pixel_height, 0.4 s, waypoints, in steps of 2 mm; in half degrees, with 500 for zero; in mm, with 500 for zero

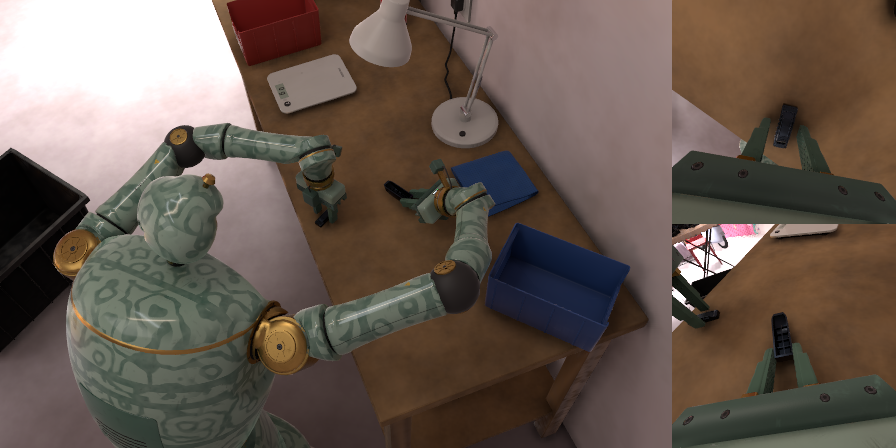R 69 1232 937, -59 59 55, 69 0 73, 24. L -134 1235 910, 0 100 -1, 77 -1 -64, 38. Camera 2053, -7 81 58, 100 9 0

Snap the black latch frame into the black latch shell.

R409197411500500500493 L324212409501500501462
